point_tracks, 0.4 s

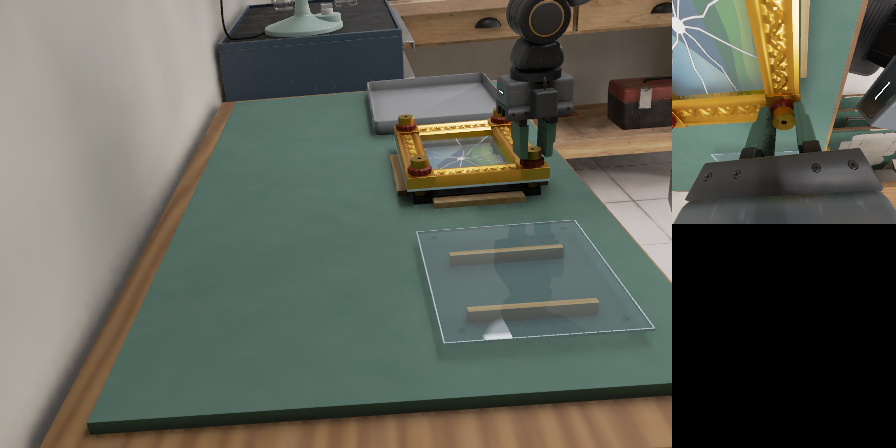R 288 -113 1047, 8 91 42, 99 -11 6, 26. Base. Camera 448, -8 -90 -42
0: (534.7, 63.8, 0.997)
1: (516.3, 147.3, 1.046)
2: (546.7, 143.9, 1.049)
base: (0.000, 0.000, 0.000)

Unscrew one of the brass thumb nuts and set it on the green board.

0: (535.5, 63.8, 0.997)
1: (529.2, 147.8, 1.039)
2: (533.9, 143.5, 1.055)
